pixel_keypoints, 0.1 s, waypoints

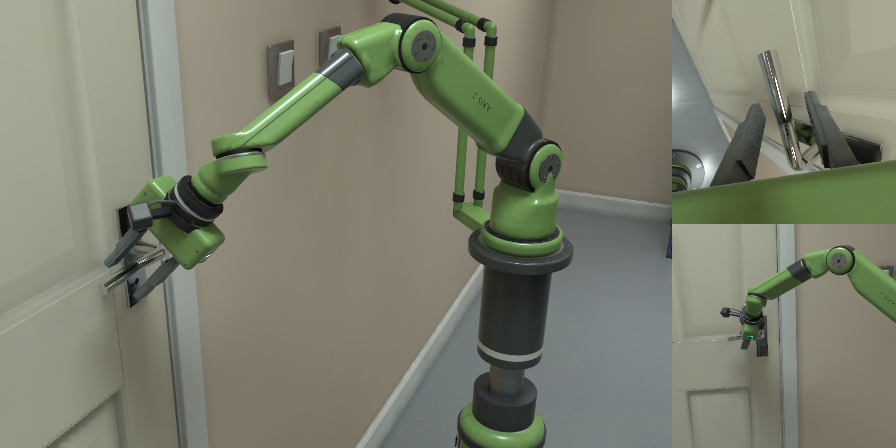R -272 71 967, -67 65 36, -68 -73 4, 45. Camera 1437, 0 -93 -38

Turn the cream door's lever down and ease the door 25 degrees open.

R345489500297590501283568499
